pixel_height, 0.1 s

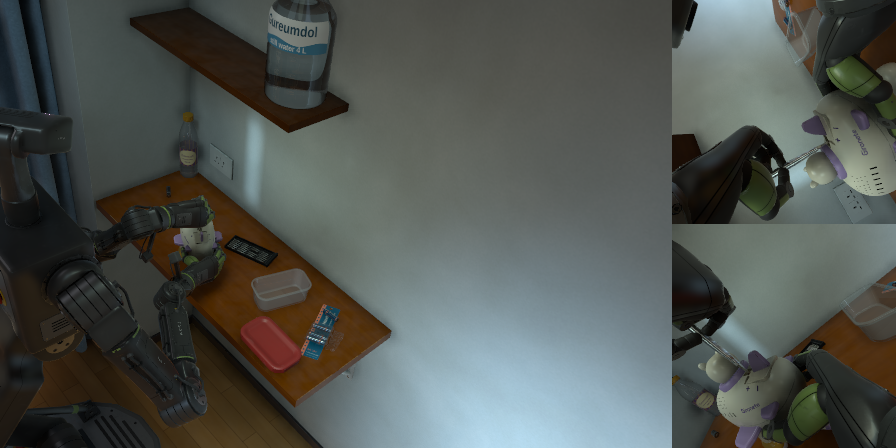R -221 1190 1300, -31 19 93, 95 1 31, 73, tips 15 3 125, 21 92 126, 4 90 125, -12 85 121, -28 104 102. L -224 1052 1322, 9 22 97, -99 -3 10, 0, tips 18 -40 105, 19 -56 107, 7 -45 62, -10 -44 55, -22 -42 51. Base. Camera 1271, 9 62 78, 99 -14 0

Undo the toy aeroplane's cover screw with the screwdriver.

R199248081500500499485t503554487i499463496m501480497r500500500l500501499 L201202229500516503501t505476484i508527472m500500500r500500500l500500500 B500500500
